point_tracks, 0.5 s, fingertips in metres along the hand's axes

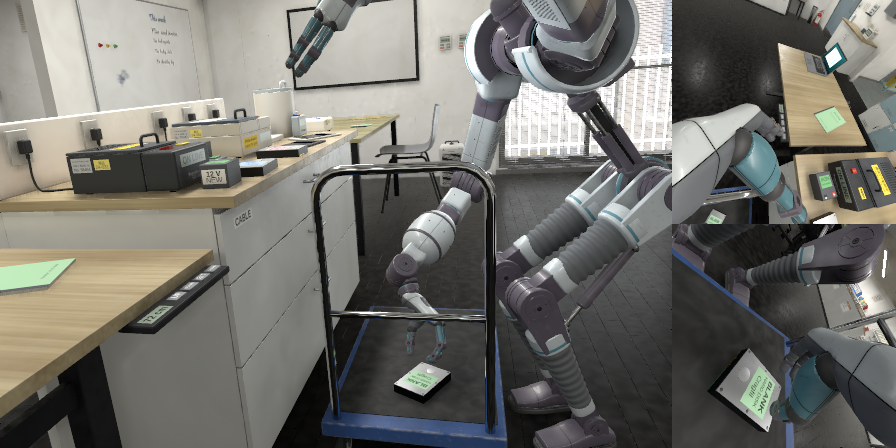R 248 373 1493, -23 97 -11, 74 10 -66, 53, tips 21 22 154, 30 95 155, 6 95 154. L -70 -366 1083, -59 55 59, 15 -65 75, 119, tips 21 14 152, 30 -130 154, 6 -130 154. Camera 1048, -8 -96 -27
0: (429.5, 311.2, 1.507)
1: (410.1, 348.7, 1.518)
2: (431.5, 355.5, 1.469)
3 thumb: (0.021, 0.022, 0.154)
4 index: (0.030, 0.095, 0.155)
5 middle: (0.006, 0.095, 0.154)
10: (335.7, 2.8, 1.012)
11: (308.1, 36.0, 1.135)
12: (294.9, 62.3, 1.031)
13 thumb: (0.021, 0.014, 0.152)
14 index: (0.030, -0.130, 0.154)
15 middle: (0.006, -0.130, 0.154)

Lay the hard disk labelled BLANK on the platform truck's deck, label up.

0: (430.0, 319.2, 1.507)
1: (405.1, 354.6, 1.533)
2: (438.0, 365.8, 1.456)
3 thumb: (0.021, 0.000, 0.154)
4 index: (0.030, 0.115, 0.155)
5 middle: (0.006, 0.116, 0.154)
10: (335.8, 2.8, 1.012)
11: (308.1, 36.0, 1.135)
12: (294.9, 62.3, 1.031)
